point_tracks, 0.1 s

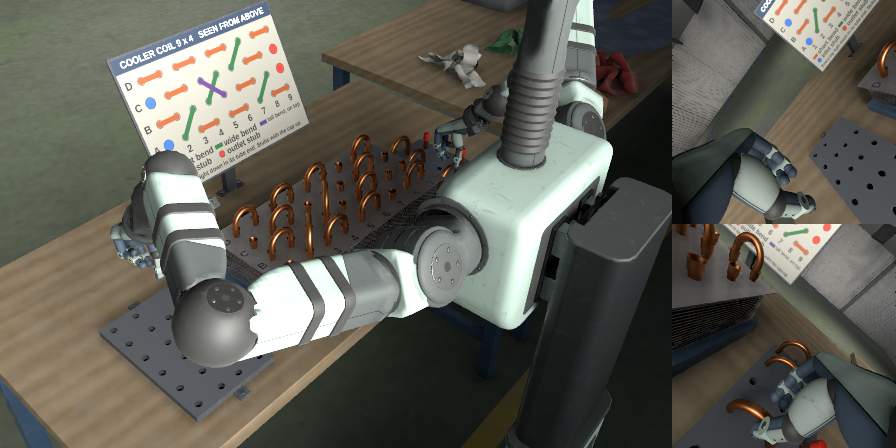R 254 -157 1630, -12 86 50, -75 -41 52, 19, tips 13 3 104, 16 35 97, 4 35 94, -8 28 56. L -300 63 1077, 0 79 62, 74 41 -53, 18, tips 13 -4 104, 16 -35 98, 4 -35 94, -8 -27 57. Base. Camera 1838, 0 -78 -63
0: (451.9, 110.1, 1.569)
1: (448.1, 160.3, 1.619)
2: (434.6, 154.3, 1.640)
3: (0.013, 0.003, 0.104)
4: (0.016, 0.035, 0.097)
5: (0.004, 0.035, 0.094)
6: (-0.008, 0.028, 0.056)
10: (130.3, 201.5, 1.002)
11: (151.9, 268.1, 1.067)
12: (137.5, 257.5, 1.087)
13: (0.013, -0.004, 0.104)
14: (0.016, -0.035, 0.098)
15: (0.004, -0.035, 0.094)
16: (-0.008, -0.027, 0.057)
base: (0.000, 0.000, 0.000)

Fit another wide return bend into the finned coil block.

0: (451.9, 111.6, 1.571)
1: (448.1, 161.7, 1.621)
2: (434.5, 155.7, 1.642)
5: (0.004, 0.034, 0.094)
6: (-0.008, 0.027, 0.057)
10: (130.3, 201.5, 1.002)
11: (151.9, 268.1, 1.067)
12: (137.6, 257.6, 1.086)
13: (0.012, -0.005, 0.104)
